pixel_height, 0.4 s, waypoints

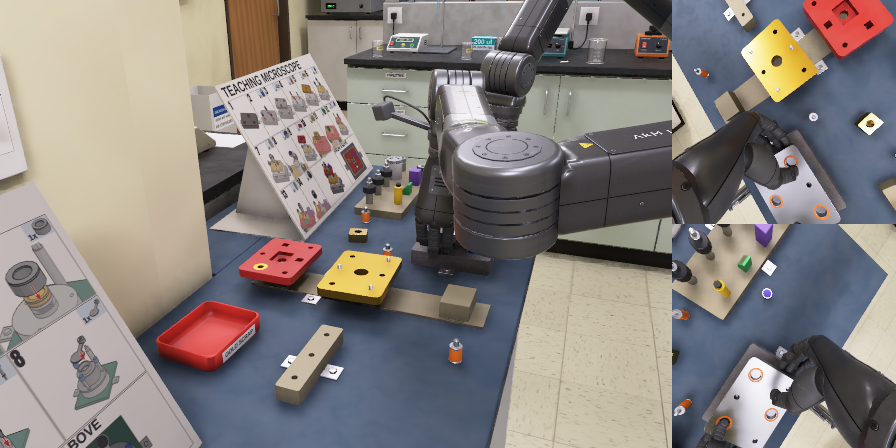R 231 378 956, -33 75 -58, 29 66 69, 34, tips 15 22 124, 21 69 125, 4 73 125, -12 70 121, -27 75 109. L 146 378 857, 17 78 60, 30 -62 72, 35, tips 15 -21 125, 21 -69 125, 4 -73 125, -12 -71 121, -27 -75 109. Base. Camera 439, -1 40 92, 100 2 0

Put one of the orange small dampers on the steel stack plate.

R465178099506500498501t500500500i500502500m500500500r500502500l500500500 L445207099499500501501t500500500i500496500m500500500r499498500l500500500 B500500500
